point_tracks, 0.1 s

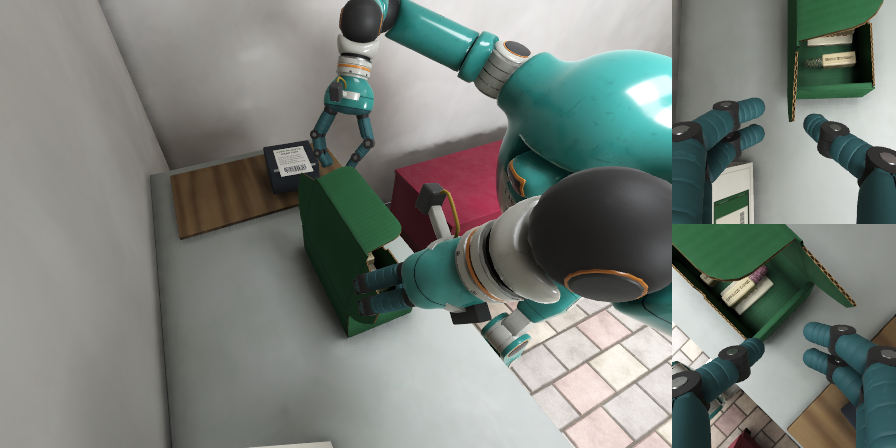R 6 -120 627, -16 94 31, -94 -24 23, 30, tips 0 -24 145, 12 23 146, -12 23 146. L 62 80 387, -37 32 87, 91 -8 41, 30, tips 0 24 145, 12 -23 147, -12 -23 146. Base. Camera 530, 0 -72 -70
0: (348.7, 92.9, 0.589)
1: (350.4, 162.3, 0.621)
2: (325.7, 157.3, 0.632)
3: (0.000, -0.024, 0.145)
4: (0.012, 0.023, 0.146)
5: (-0.012, 0.023, 0.146)
10: (458.8, 271.4, 0.283)
11: (405.0, 287.8, 0.398)
12: (369.4, 294.6, 0.377)
13: (0.000, 0.024, 0.145)
14: (0.012, -0.023, 0.147)
15: (-0.012, -0.023, 0.146)
base: (0.000, 0.000, 0.000)

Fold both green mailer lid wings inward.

0: (341.4, 82.2, 0.590)
1: (346.2, 151.8, 0.622)
2: (320.2, 148.4, 0.623)
4: (0.012, 0.022, 0.146)
5: (-0.012, 0.022, 0.146)
10: (458.6, 271.2, 0.283)
11: (404.8, 288.0, 0.398)
12: (369.3, 294.9, 0.377)
14: (0.012, -0.022, 0.147)
